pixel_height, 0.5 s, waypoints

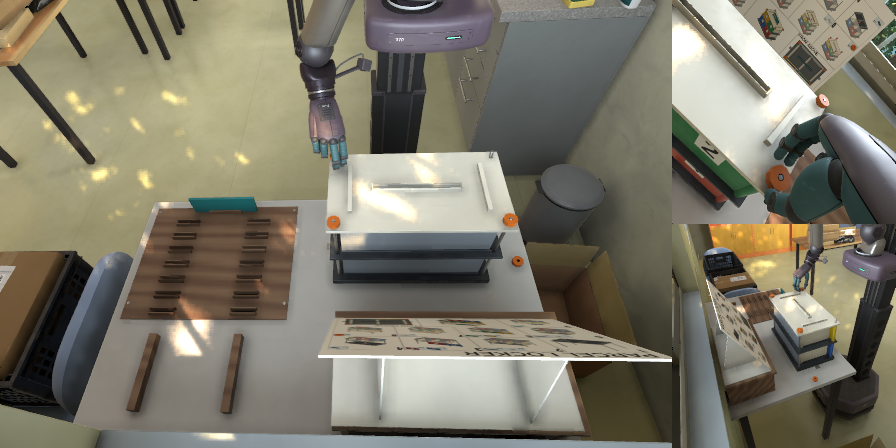R -38 661 661, -1 100 0, 18 0 -98, 33, tips 15 22 124, 24 70 125, 7 71 126, -10 40 66, -22 39 59. Base. Camera 917, -5 82 57, 100 6 0

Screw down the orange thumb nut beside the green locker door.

R335154256501358499499t500501500i500501500m500501500r500500500l500500500 B500500500
